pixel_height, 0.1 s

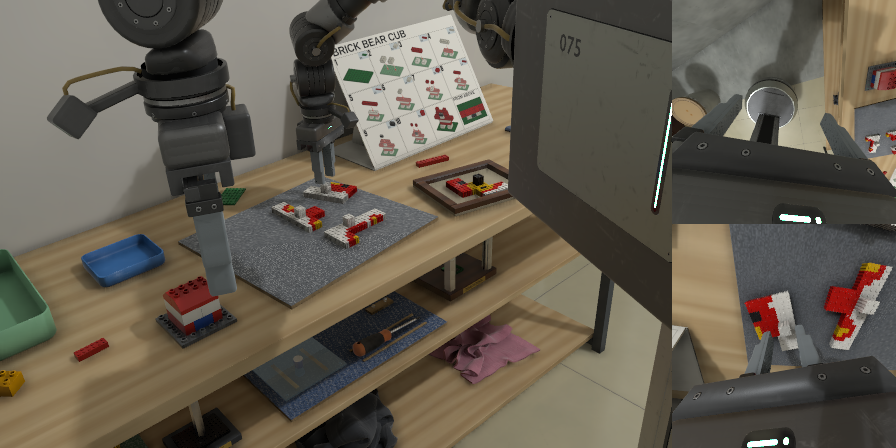R -68 532 1221, 0 100 0, -49 0 -87, 32. L -126 262 474, 0 100 0, -24 0 97, 110. Base. Camera 594, -4 47 88, 100 8 0

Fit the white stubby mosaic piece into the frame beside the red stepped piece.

R324175058500500500500 L215242331 B500500500
